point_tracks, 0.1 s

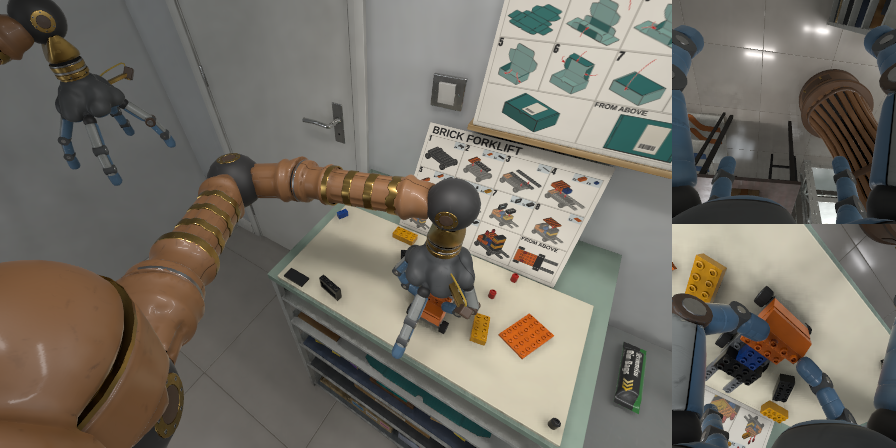R 204 166 728, 8 69 71, -80 -38 47, 47, tips 0 -33 163, 144 0 159, 0 34 163, -145 0 159. L -511 -173 811, 9 70 71, 95 -26 14, 195, tips 0 110 179, 110 0 179, 0 -110 179, -110 0 179. Base. Camera 748, -9 -69 -71
0: (437.4, 266.4, 0.642)
1: (444.7, 307.9, 0.713)
2: (415.7, 292.6, 0.744)
3: (0.000, -0.033, 0.163)
4: (0.144, 0.000, 0.159)
5: (0.000, 0.034, 0.163)
6: (-0.145, 0.000, 0.159)
10: (91.5, 103.2, 0.725)
11: (167.6, 140.4, 0.826)
12: (73.7, 161.5, 0.796)
13: (0.000, 0.110, 0.179)
14: (0.110, 0.000, 0.179)
15: (0.000, -0.110, 0.179)
16: (-0.110, 0.000, 0.179)
base: (0.000, 0.000, 0.000)

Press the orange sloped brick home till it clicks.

0: (437.0, 268.7, 0.646)
1: (444.5, 309.8, 0.716)
2: (415.6, 294.5, 0.747)
4: (0.147, 0.000, 0.157)
6: (-0.147, 0.000, 0.157)
10: (91.5, 103.2, 0.725)
11: (167.6, 140.5, 0.826)
12: (73.6, 161.5, 0.796)
